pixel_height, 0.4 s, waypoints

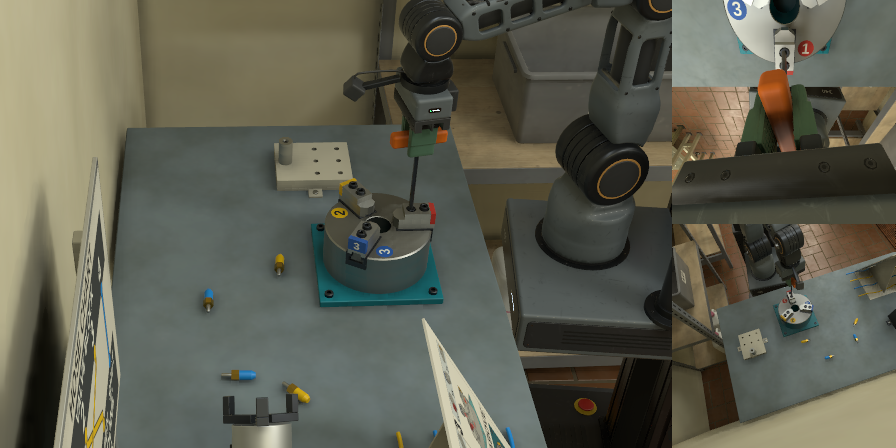R 162 926 1348, 0 100 0, -27 0 96, 17. Base. Camera 1162, 3 63 78, 100 -5 0

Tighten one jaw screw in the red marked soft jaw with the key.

R417141237500390500483 B500500500
